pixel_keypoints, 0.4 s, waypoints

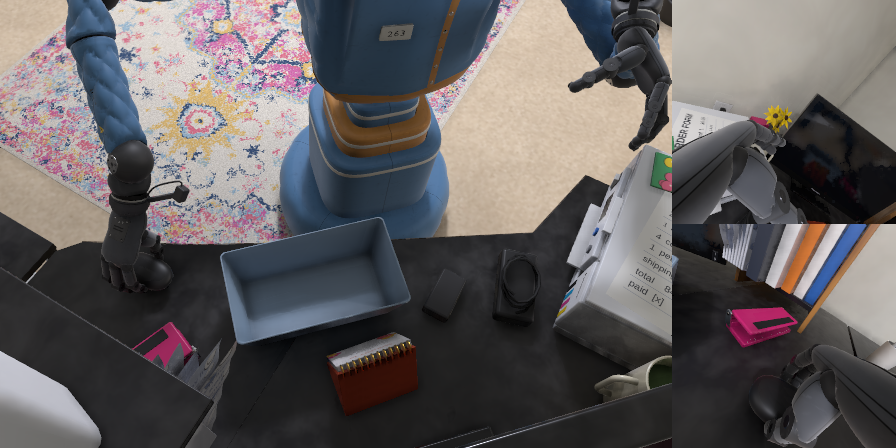R -347 86 1049, 10 52 85, -43 79 -43, 47, tips 17 15 124, 26 78 125, 6 79 125, -15 79 121. L 404 -169 839, -71 71 -4, -69 -67 27, 96, tips 17 13 122, 29 -106 124, 6 -107 125, -18 -107 121. Camera 1009, 3 -47 -88

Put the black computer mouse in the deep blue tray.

R273476399313517406293552411t501517498i499491499m500494499r500497500 L826244500739293500803365500
